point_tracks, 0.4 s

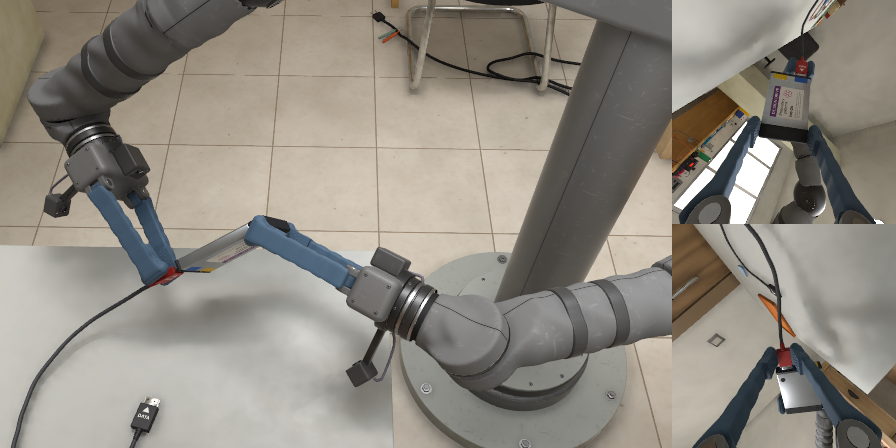R -206 53 841, 52 82 -24, 29 9 95, 20. L -68 15 822, -85 -44 30, -30 -9 -95, 74. Camera 800, 1 -59 -80
0: (114.2, 185.3, 0.870)
1: (150.3, 267.7, 0.822)
2: (168.2, 268.8, 0.861)
10: (365.7, 284.3, 0.785)
11: (259.6, 232.9, 0.777)
12: (290.2, 238.6, 0.866)

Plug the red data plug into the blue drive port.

0: (117.6, 183.3, 0.869)
1: (158.7, 265.8, 0.831)
2: (167.5, 266.4, 0.850)
10: (365.5, 284.3, 0.785)
11: (261.2, 233.1, 0.781)
12: (288.6, 238.3, 0.862)
